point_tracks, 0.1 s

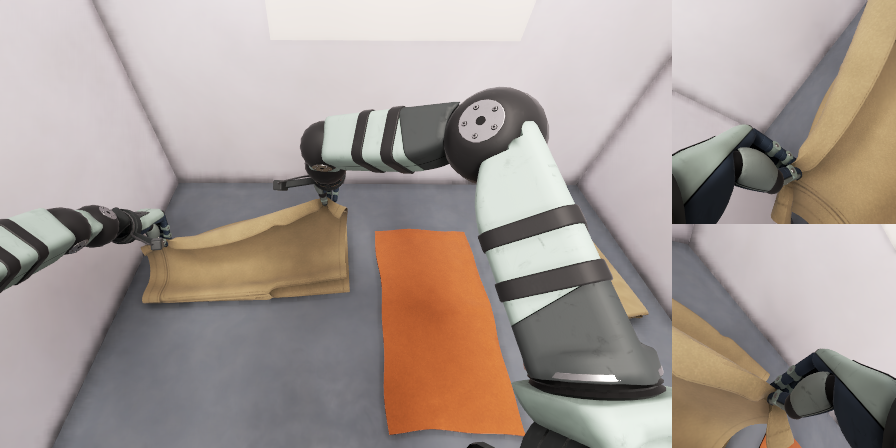R -25 -57 731, 0 66 75, 2 -75 66, 0, tips 12 32 104, 18 42 106, 4 43 105, -10 39 103. L -386 35 742, 0 61 79, -3 79 -61, 0, tips 14 -31 105, 18 -43 106, 4 -41 104, -11 -38 102. Base. Head -17 49. Camera 1525, 0 -66 -75
0: (321.7, 153.3, 0.641)
1: (323.3, 200.6, 0.724)
2: (323.7, 194.3, 0.737)
3: (0.012, 0.032, 0.104)
4: (0.018, 0.042, 0.106)
5: (0.004, 0.043, 0.105)
6: (-0.010, 0.039, 0.103)
10: (139.2, 203.6, 0.647)
11: (162.6, 242.3, 0.736)
12: (165.6, 235.0, 0.748)
13: (0.014, -0.031, 0.105)
14: (0.018, -0.043, 0.106)
15: (0.004, -0.041, 0.104)
16: (-0.011, -0.038, 0.102)
base: (0.000, 0.000, 0.000)
head: (-0.299, 0.851)

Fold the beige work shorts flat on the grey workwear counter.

0: (318.9, 157.5, 0.632)
1: (320.9, 205.0, 0.715)
2: (321.4, 198.6, 0.728)
3: (0.019, 0.072, 0.078)
4: (0.015, 0.016, 0.090)
5: (0.005, 0.030, 0.098)
10: (134.0, 208.6, 0.638)
11: (158.3, 247.2, 0.727)
12: (161.4, 239.8, 0.739)
13: (0.019, -0.071, 0.078)
14: (0.015, -0.017, 0.091)
15: (0.004, -0.030, 0.098)
16: (-0.010, -0.039, 0.102)
base: (0.010, -0.007, 0.000)
head: (-0.301, 0.851)
